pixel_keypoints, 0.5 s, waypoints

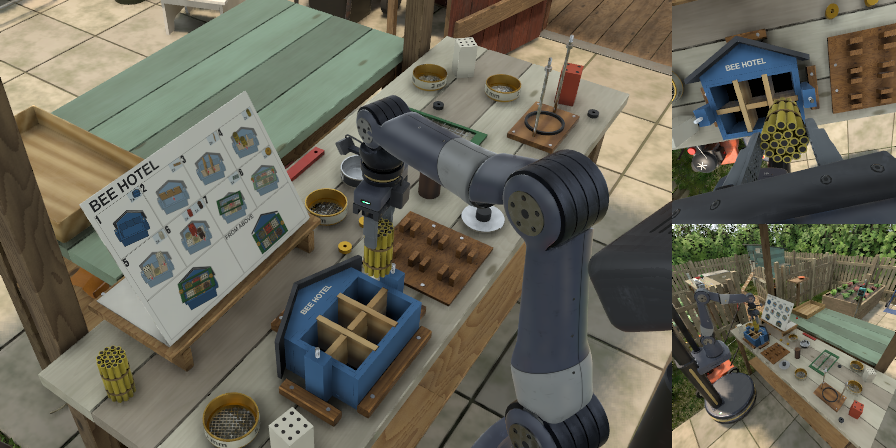R 73 11 1287, 0 74 68, 48 -59 65, 50. Base. Camera 1139, 0 -74 -67

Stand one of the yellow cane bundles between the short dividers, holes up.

R541473481530571483547535481 B500500500
